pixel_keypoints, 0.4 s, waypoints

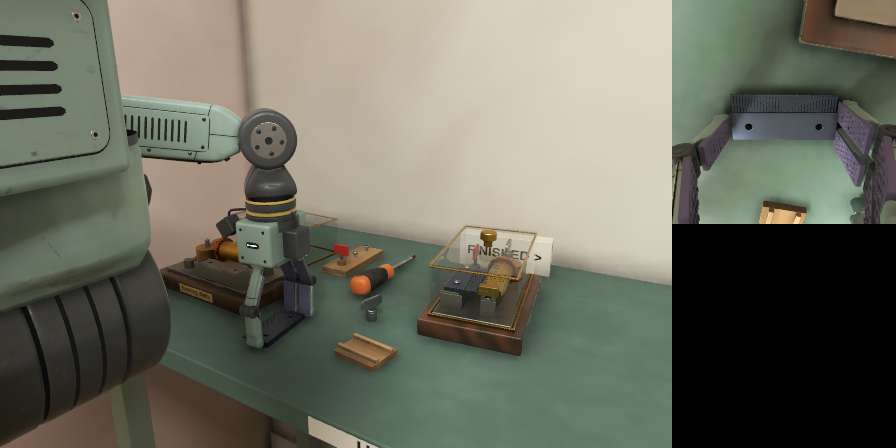R -78 131 667, 3 96 28, 48 -26 84, 90. Base. Camera 1143, -3 -96 -28

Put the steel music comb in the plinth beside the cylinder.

R436513498419663505462617493 B500500500
